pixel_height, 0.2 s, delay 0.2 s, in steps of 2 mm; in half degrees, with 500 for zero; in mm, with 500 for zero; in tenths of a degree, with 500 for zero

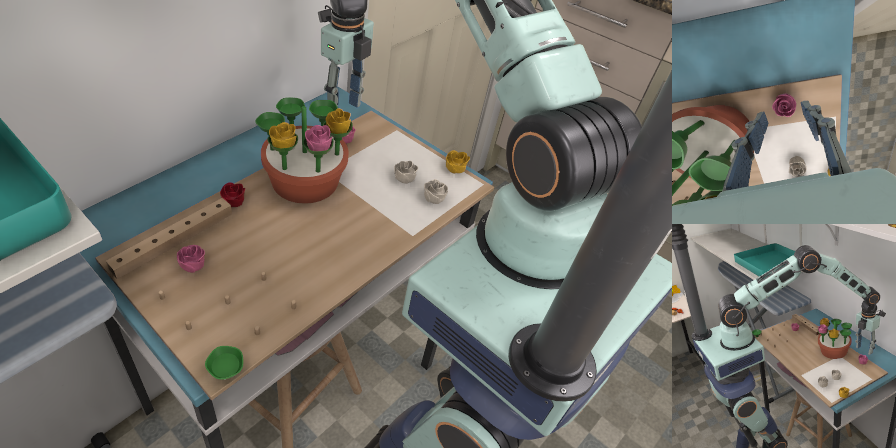R 41 701 1046, 1 100 0, 66 0 75, 61. Base. Camera 1586, 2 72 70, 100 -3 0

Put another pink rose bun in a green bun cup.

R343110432501500500500 B500500500
